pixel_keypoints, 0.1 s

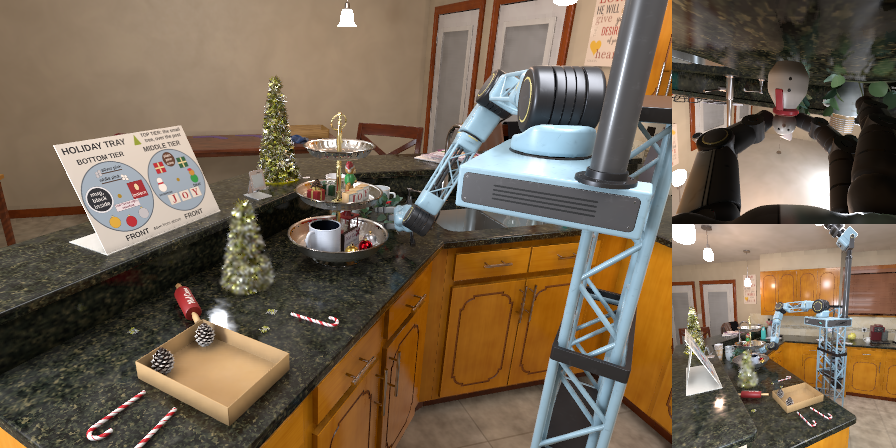R 261 -30 1761, -3 -7 100, -100 6 -3, 26, tips 0 -26 175, 30 101 174, 0 24 178, -30 100 174. Base. Camera 681, 1 -94 -35

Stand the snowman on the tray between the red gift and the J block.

R574487498572484498563484499t500511496i500497501m500483495r500497502 B500500500
